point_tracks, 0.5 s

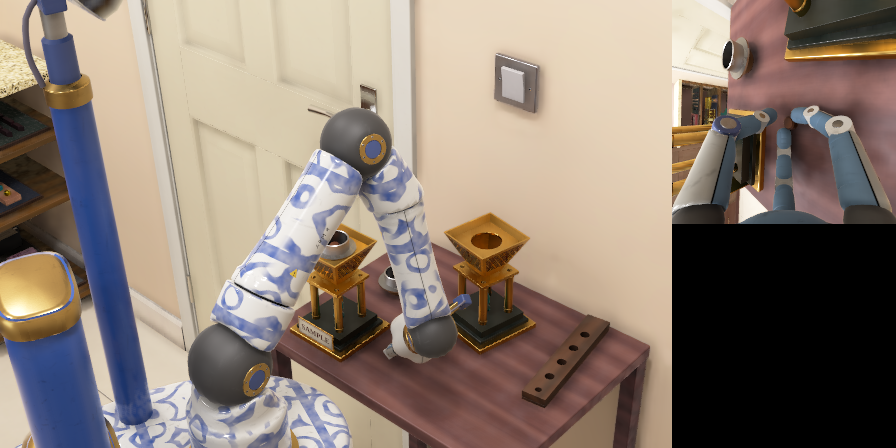R 126 191 1820, -7 12 99, 11 99 -11, 20, tips 0 -18 147, 16 9 147, -16 9 147. Camera 1171, -5 -84 -54
0: (418.5, 333.4, 1.701)
1: (407.1, 322.8, 1.822)
2: (409.9, 346.1, 1.818)
3: (0.000, -0.018, 0.147)
4: (0.016, 0.009, 0.147)
5: (-0.016, 0.009, 0.147)

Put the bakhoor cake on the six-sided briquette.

0: (418.7, 333.4, 1.701)
1: (408.0, 328.5, 1.821)
2: (409.4, 340.3, 1.819)
3: (0.000, -0.015, 0.145)
4: (0.011, 0.007, 0.145)
5: (-0.012, 0.007, 0.145)
